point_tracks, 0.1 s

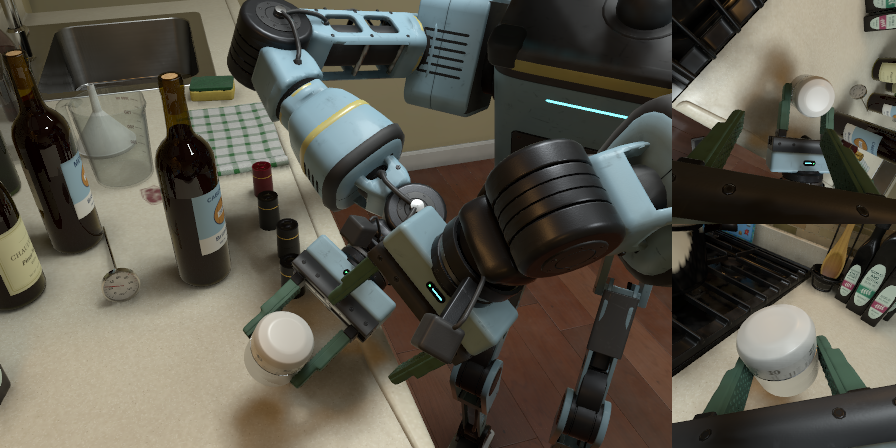R -61 133 615, -71 65 -26, -70 -68 22, 61. L 34 96 529, -52 51 69, -61 -78 12, 78. Camera 574, 0 -79 -61
0: (357.0, 272.8, 0.646)
1: (303.6, 379.1, 0.606)
2: (250.5, 322.8, 0.623)
10: (461.3, 269.5, 0.446)
11: (339.0, 286.4, 0.534)
12: (406.5, 374.1, 0.523)

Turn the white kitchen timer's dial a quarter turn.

0: (379.5, 269.9, 0.640)
1: (334.0, 379.7, 0.598)
2: (277.8, 326.6, 0.602)
10: (461.4, 270.7, 0.446)
11: (339.2, 287.5, 0.535)
12: (406.7, 375.0, 0.523)
